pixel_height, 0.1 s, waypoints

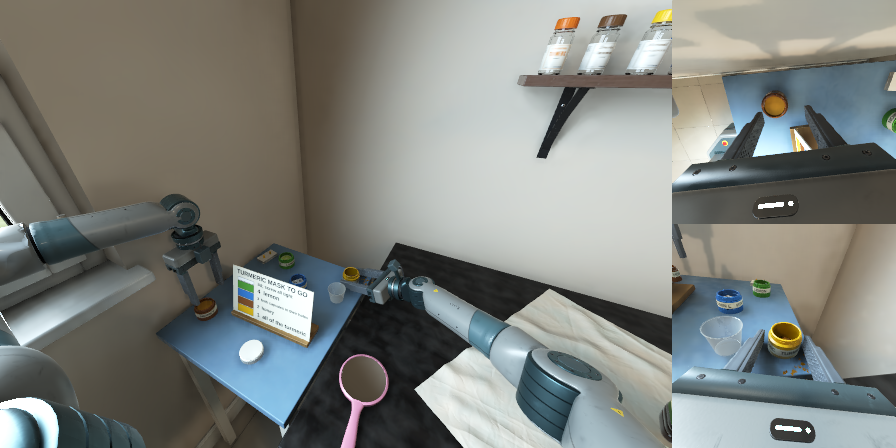R 54 598 654, -71 34 61, 65 0 76, 71. L -371 535 530, 0 100 0, 42 0 91, 76. Base. Camera 617, 0 51 86, 100 0 0

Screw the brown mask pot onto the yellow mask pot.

R351276018500500500500 L200293082500493500500 B500500500
